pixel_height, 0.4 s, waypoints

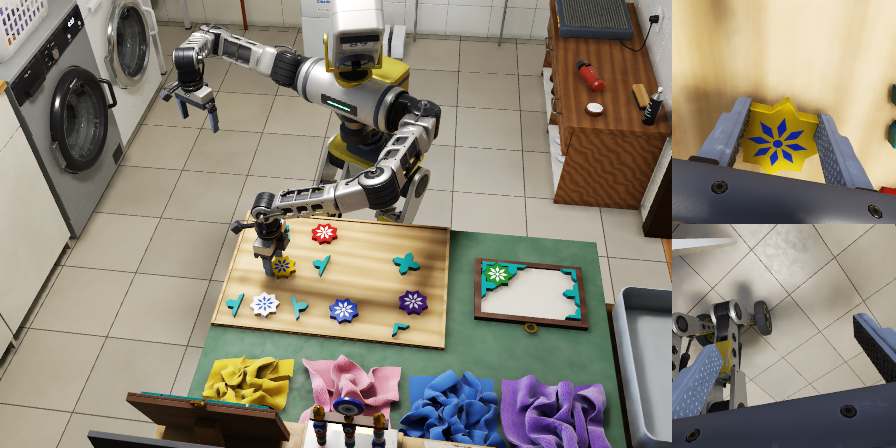R -436 1219 1594, 0 100 0, -81 0 58, 110. L -212 1386 1189, 0 100 0, 32 0 95, 54. Base. Camera 1413, -2 72 69, 100 3 0

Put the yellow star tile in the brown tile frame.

R199120194 L273257046500500500479 B500500500
